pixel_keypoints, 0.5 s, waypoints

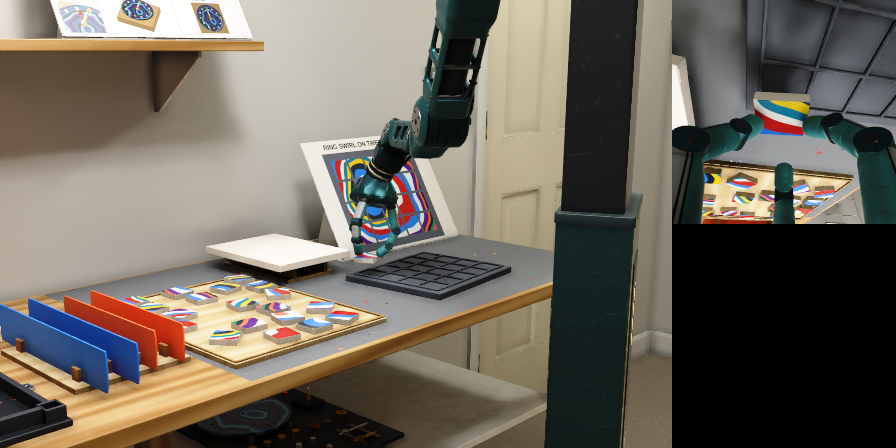R 65 51 1843, -13 99 -10, 52 -2 -86, 46, tips 0 -30 153, 24 14 152, -32 18 152. Base. Camera 479, 0 -98 -19

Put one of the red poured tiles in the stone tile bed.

R544456502527539501538540506t500508498i489494495m500500500 B500500500
